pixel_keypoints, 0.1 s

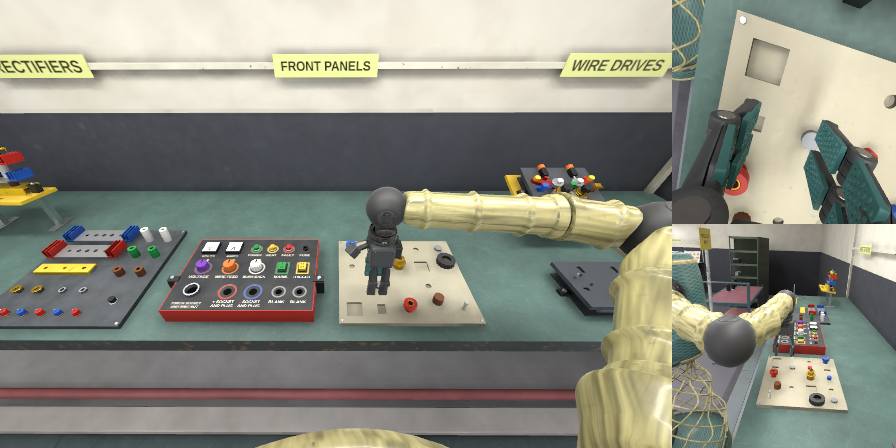R 105 147 692, -1 79 62, 0 -62 79, 52. Base. Head -12 38. Camera 1433, 0 -79 -61

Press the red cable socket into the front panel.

R565542481561609481556576483 B500500500 E500500
